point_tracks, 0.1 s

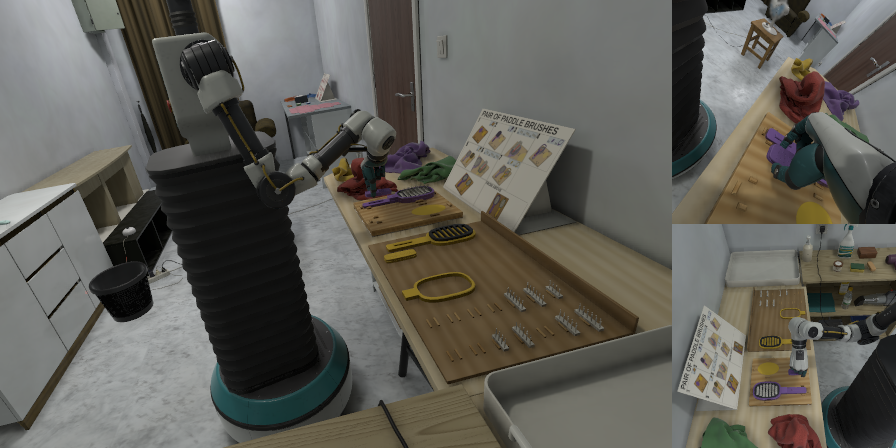R 113 -104 1182, 14 89 43, -16 -41 90, 13, tips 15 28 124, 16 67 125, 6 45 63, -10 42 56, -22 42 51. Base. Camera 525, -14 -89 -42
0: (366.8, 153.4, 1.131)
1: (371.9, 192.0, 1.167)
2: (369.3, 188.5, 1.197)
3: (0.015, 0.028, 0.124)
4: (0.016, 0.067, 0.125)
5: (0.006, 0.045, 0.063)
6: (-0.010, 0.042, 0.056)
7: (-0.022, 0.042, 0.051)
base: (0.000, 0.000, 0.000)

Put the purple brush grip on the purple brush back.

0: (364.4, 153.1, 1.181)
1: (368.9, 189.5, 1.223)
2: (367.5, 187.5, 1.241)
3: (0.016, 0.042, 0.120)
4: (0.017, 0.053, 0.121)
5: (0.006, 0.045, 0.062)
7: (-0.021, 0.041, 0.051)
